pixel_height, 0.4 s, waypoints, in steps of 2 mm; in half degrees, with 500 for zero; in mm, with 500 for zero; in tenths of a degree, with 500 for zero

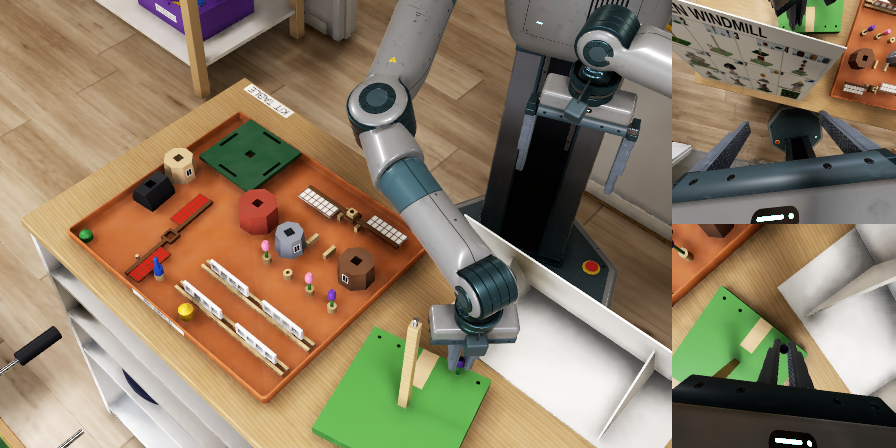R 212 1182 701, 0 99 14, 100 0 3, 14. L 367 939 898, 0 100 0, -93 0 36, 128. Base. Camera 2042, 0 77 64, 100 -1 0

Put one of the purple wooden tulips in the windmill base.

R459362427500500500486 L564171552500500500500 B500500500
